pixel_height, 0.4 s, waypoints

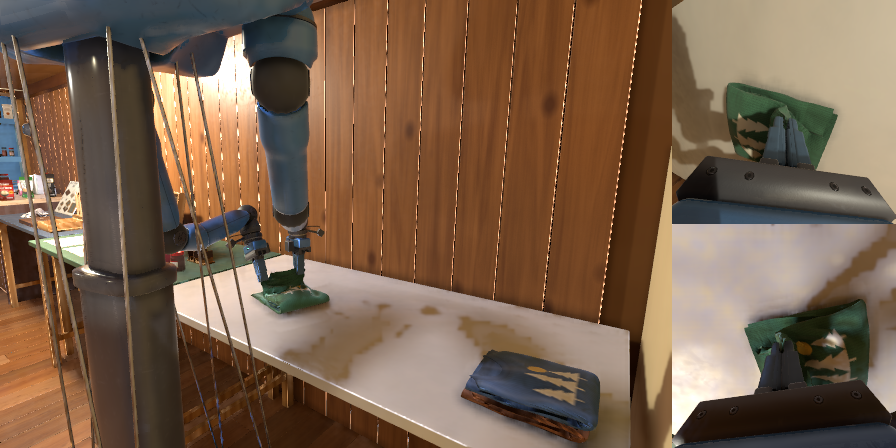R -132 402 1298, 2 100 -3, 58 -4 -81, 4. L -247 402 1219, 28 91 -31, -53 41 74, 6. Base. Camera 482, 0 17 98, 100 0 0

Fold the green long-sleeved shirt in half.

R298274066500500500497 L262281065500500500501 B500500500
